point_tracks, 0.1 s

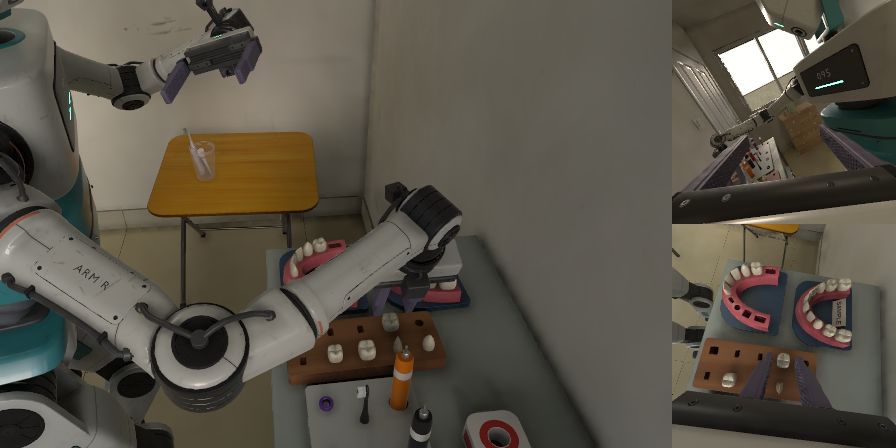R 91 129 854, -8 53 85, 99 -8 14, 40. L -225 -237 909, -6 65 -76, -95 19 24, 128. Base. Camera 690, 2 -80 -60
0: (406.0, 269.6, 0.752)
1: (373.4, 305.7, 0.850)
2: (410.1, 302.0, 0.858)
10: (218.9, 54.5, 1.000)
11: (164.6, 94.4, 0.927)
12: (242.4, 72.6, 0.891)
base: (0.000, 0.000, 0.000)

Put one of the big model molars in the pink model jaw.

0: (405.3, 272.0, 0.756)
1: (373.2, 307.7, 0.853)
2: (409.8, 304.0, 0.861)
10: (218.8, 54.5, 1.000)
11: (164.6, 94.4, 0.927)
12: (242.3, 72.6, 0.891)
